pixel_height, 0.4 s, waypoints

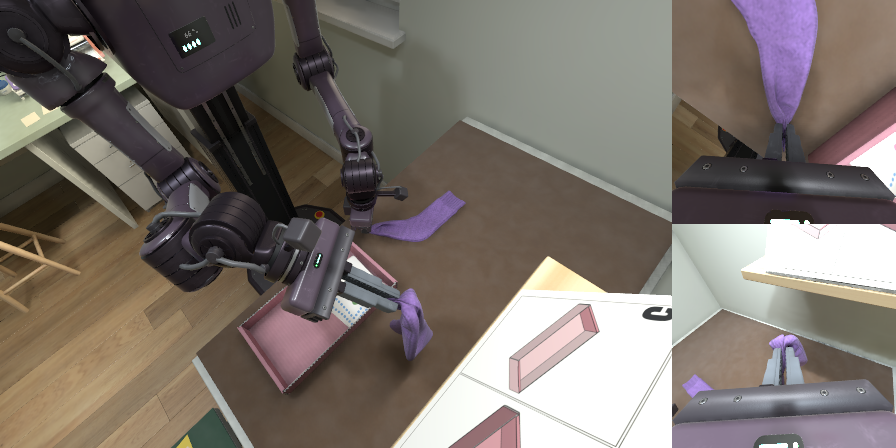R 10 391 128, 81 53 -24, -28 0 -96, 6. L -20 707 426, 0 100 0, -16 0 -99, 5. Base. Camera 736, -12 84 53, 99 14 0

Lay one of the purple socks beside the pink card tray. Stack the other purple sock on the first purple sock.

R386298345500500500501 L365226028500500500540 B500500500
